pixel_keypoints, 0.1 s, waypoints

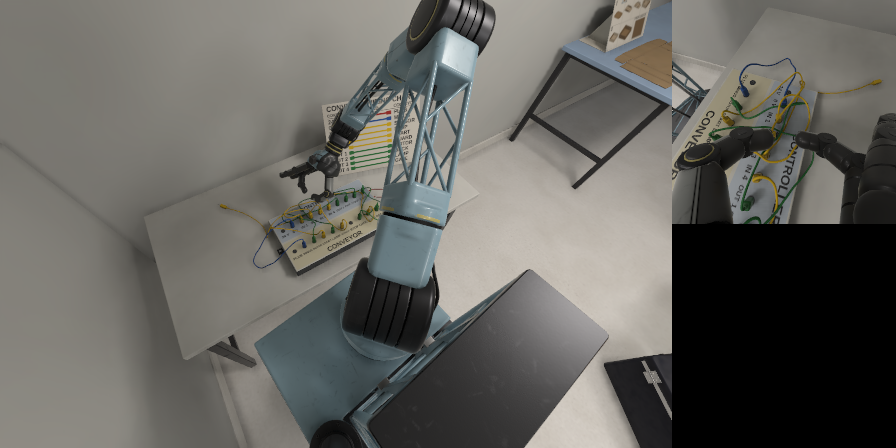R -100 -104 1037, -49 81 34, -72 -59 37, 25, tips 0 -25 158, 30 122 159, 0 24 161, -30 122 159. Base. Head -37 58. Camera 971, 0 -53 -85

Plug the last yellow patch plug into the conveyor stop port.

R451397464452448488444444478t500501500i500504496m500498500r500503497 B500500500 E504500
